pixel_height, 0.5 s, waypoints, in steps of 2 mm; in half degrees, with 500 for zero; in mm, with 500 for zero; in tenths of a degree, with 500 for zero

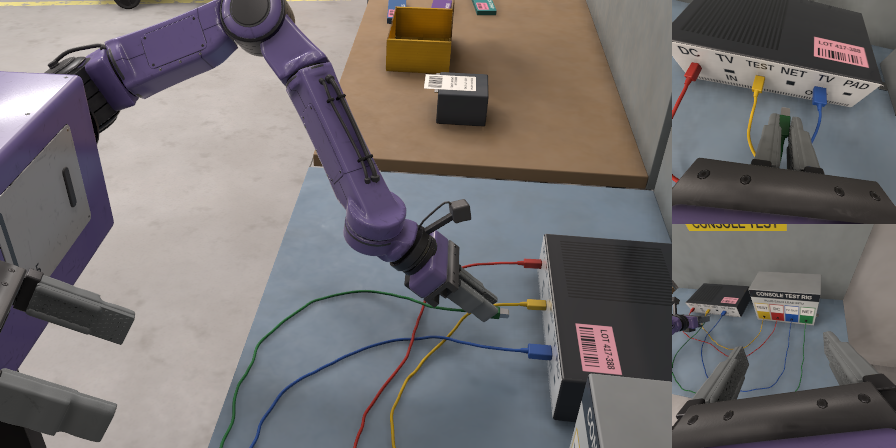R -170 386 377, 87 50 5, 12 -11 -99, 94. L 205 713 810, 77 63 -12, -15 0 -99, 14. Base. Camera 1647, -1 57 82, 100 1 0

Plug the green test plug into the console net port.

R103364630500500500500 L502317458500500500486 B500500500
